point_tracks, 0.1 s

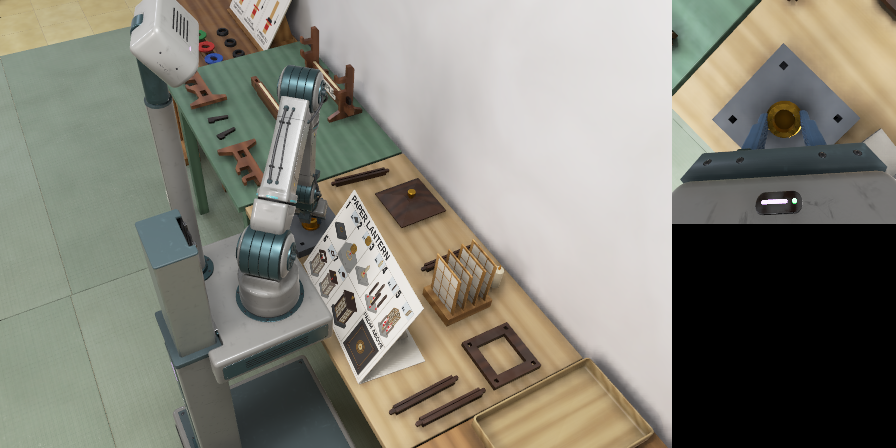R -77 -18 1960, 6 34 94, 98 18 -12, 44. Base. Camera 1498, 2 -67 -74
0: (305.9, 202.8, 1.847)
1: (299.7, 215.3, 1.964)
2: (320.0, 219.0, 1.956)
base: (0.000, 0.000, 0.000)

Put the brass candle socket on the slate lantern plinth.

0: (305.9, 204.0, 1.851)
1: (301.3, 216.7, 1.967)
2: (318.4, 219.8, 1.960)
base: (0.000, 0.000, -0.001)
